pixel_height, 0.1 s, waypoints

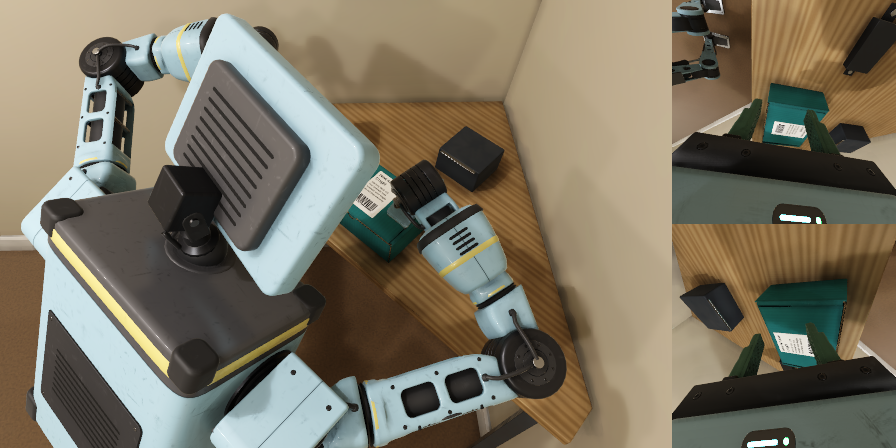R 150 795 575, 10 88 47, -64 42 -65, 60. L -98 774 754, 29 94 -19, 70 -7 71, 60. Base. Camera 945, -1 83 55, 100 1 0

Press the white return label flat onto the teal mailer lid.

R426224166501500499500 L295135171501500499500 B500500500
